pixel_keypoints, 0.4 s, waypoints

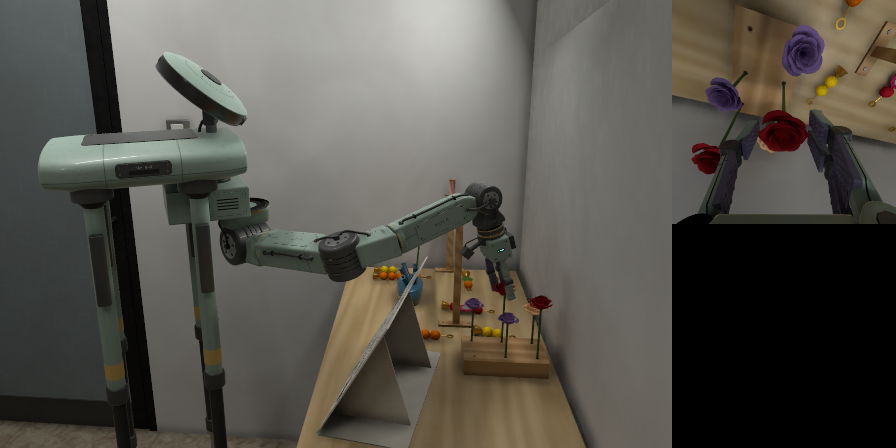R 419 159 1572, 29 90 32, -14 -29 95, 58. Base. Camera 802, -2 -96 -29

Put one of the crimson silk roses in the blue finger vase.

R655494492671567496660552490 B500500500
